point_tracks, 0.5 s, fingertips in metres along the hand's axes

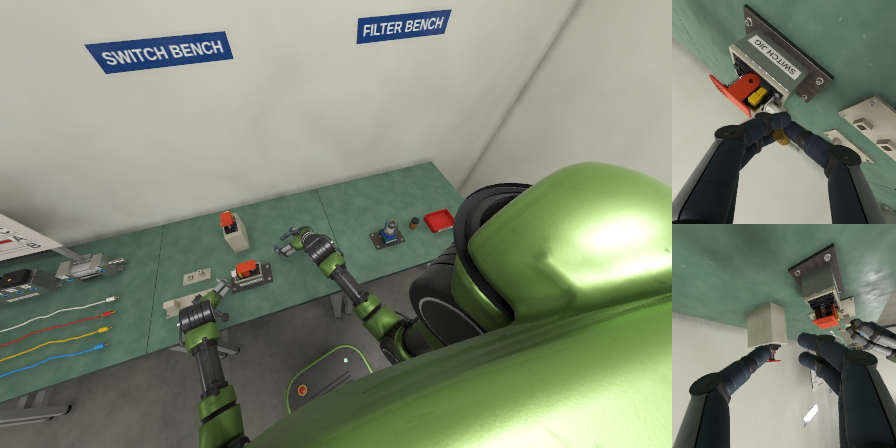R -212 74 867, -80 20 57, -20 80 -57, 30, tips 0 -24 145, 12 23 147, -12 23 147. L -420 232 840, 3 -30 95, -72 66 23, 0, tips 0 8 144, 12 -2 144, -12 -13 147. Base. Camera 1732, 0 -58 -82
0: (302.4, 237.0, 0.799)
1: (282.3, 236.8, 0.881)
2: (277.9, 247.7, 0.853)
3 thumb: (0.000, -0.024, 0.145)
4 index: (0.012, 0.023, 0.147)
5 middle: (-0.012, 0.023, 0.147)
10: (204.3, 305.7, 0.726)
11: (221.5, 286.4, 0.842)
12: (224.7, 283.2, 0.838)
13 thumb: (0.000, 0.008, 0.144)
14 index: (0.012, -0.002, 0.144)
15 middle: (-0.012, -0.013, 0.147)
base: (0.000, 0.000, 0.000)

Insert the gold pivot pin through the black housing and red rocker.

0: (302.5, 237.0, 0.799)
1: (282.4, 236.8, 0.881)
2: (278.0, 247.7, 0.853)
10: (227.4, 302.8, 0.723)
11: (238.7, 293.5, 0.842)
12: (244.1, 293.8, 0.843)
13 thumb: (0.000, 0.000, 0.140)
14 index: (0.012, 0.001, 0.143)
15 middle: (-0.012, 0.001, 0.141)
